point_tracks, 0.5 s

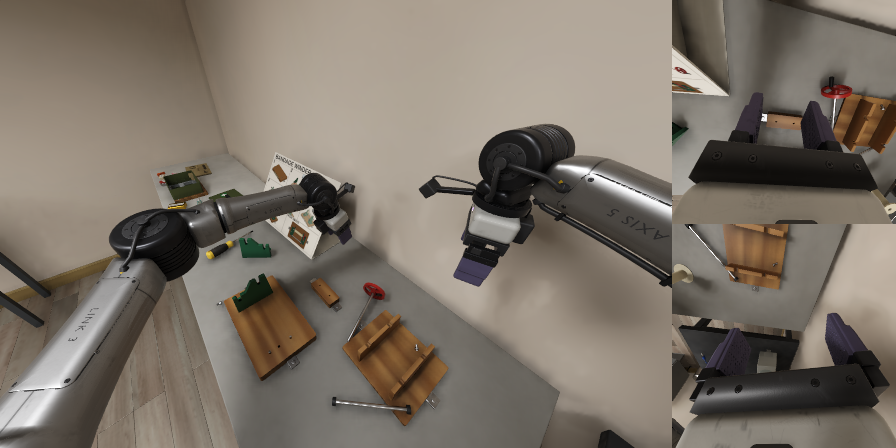R 235 53 387, 0 79 61, 50 -53 69, 94. L 10 27 670, 31 61 73, 63 44 -64, 49. Base. Head 29 37. Camera 609, 0 -80 -60
0: (502.9, 193.2, 0.314)
1: (467.6, 276.6, 0.348)
2: (473.3, 235.1, 0.426)
10: (324.5, 205.2, 0.583)
11: (346.0, 237.6, 0.648)
12: (331.2, 226.9, 0.693)
base: (0.000, 0.000, 0.000)
head: (0.500, 0.645)

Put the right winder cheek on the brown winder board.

0: (502.8, 193.2, 0.314)
1: (467.6, 276.7, 0.348)
2: (473.2, 235.1, 0.426)
10: (304.1, 203.1, 0.609)
11: (323.7, 233.0, 0.686)
12: (302.8, 230.5, 0.705)
